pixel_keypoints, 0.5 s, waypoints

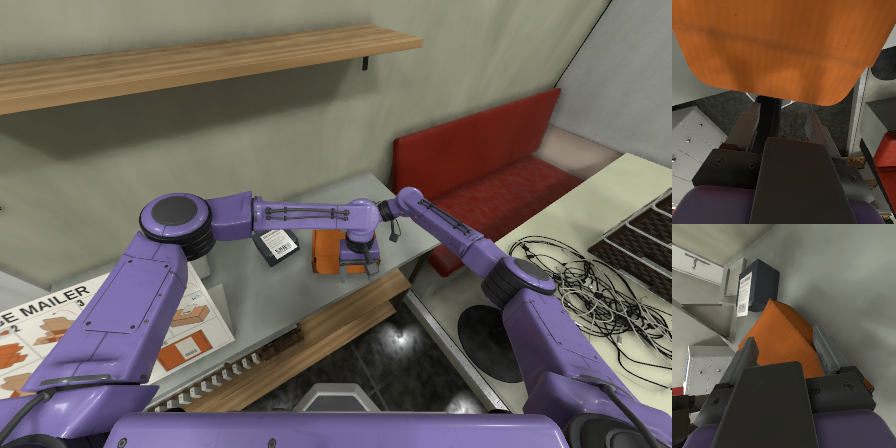R 43 10 763, -85 36 39, 38 -9 92, 80. L 58 147 627, 0 79 62, 100 -3 3, 66. Base. Camera 683, 0 -65 -76

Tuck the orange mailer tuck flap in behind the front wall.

R544483501507505507516501495 L521542536533580545503580546 B500500501
